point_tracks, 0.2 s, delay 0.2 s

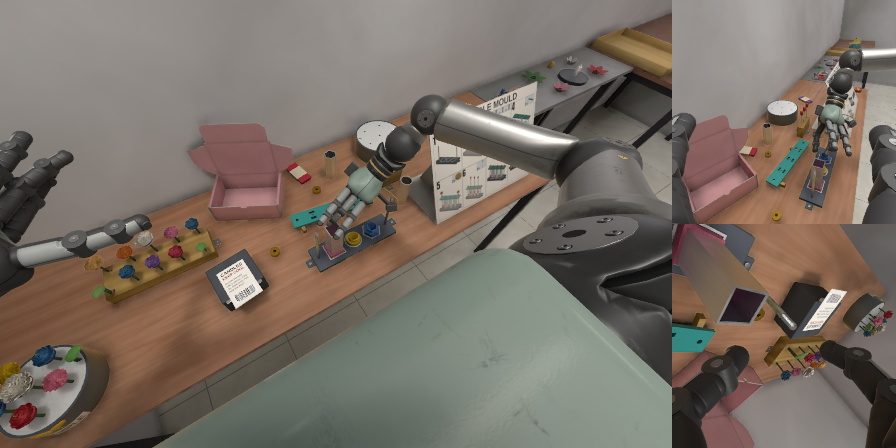R -3 -20 686, -64 66 40, -19 37 -91, 53, tips 0 -36 145, 23 103 129, 0 35 147, -23 103 129. L -281 -38 315, 58 -63 51, 81 54 -25, 126, tips 0 76 145, 23 -101 130, 0 -74 147, -23 -101 130. Base. Head -30 56. Camera 1533, 0 -55 -83
0: (366.5, 180.6, 0.638)
1: (336.6, 210.1, 0.720)
2: (331.0, 220.1, 0.653)
3: (0.000, -0.036, 0.145)
4: (0.023, 0.103, 0.129)
5: (0.000, 0.035, 0.147)
6: (-0.023, 0.103, 0.129)
10: (-41.9, 264.4, 0.253)
11: (131.4, 224.5, 0.297)
12: (56.9, 160.1, 0.333)
13: (0.000, 0.076, 0.145)
14: (0.023, -0.101, 0.130)
15: (0.000, -0.074, 0.147)
16: (-0.023, -0.101, 0.130)
base: (0.000, 0.000, 0.000)
head: (-0.520, 0.984)

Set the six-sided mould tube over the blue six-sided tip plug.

0: (366.6, 180.3, 0.638)
1: (327.4, 204.2, 0.704)
2: (340.9, 225.4, 0.670)
10: (-42.0, 264.5, 0.253)
11: (131.3, 224.6, 0.297)
12: (56.7, 160.1, 0.333)
14: (0.023, -0.103, 0.129)
16: (-0.023, -0.103, 0.129)
